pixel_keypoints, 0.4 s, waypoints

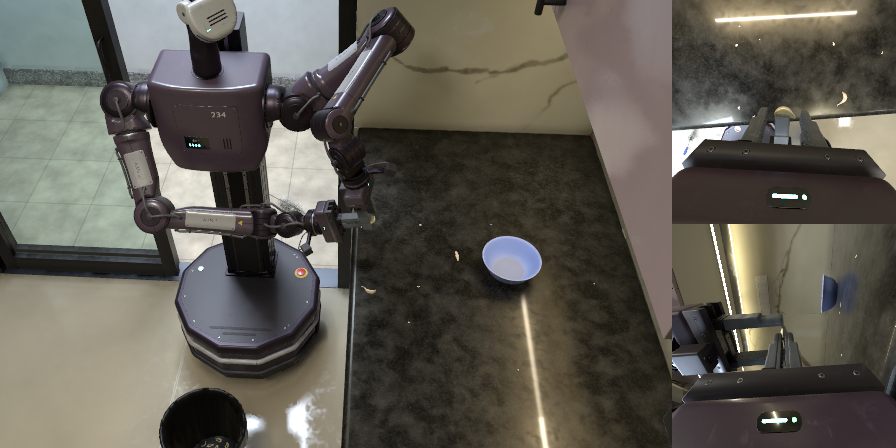R 77 -11 1631, 94 -5 -33, 27 69 67, 4. L 82 -17 1619, 27 69 67, -21 72 -66, 46. Camera 2140, 0 -68 -73

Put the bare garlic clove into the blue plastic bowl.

R485496500528485498531499501 L520437502529503503534477500
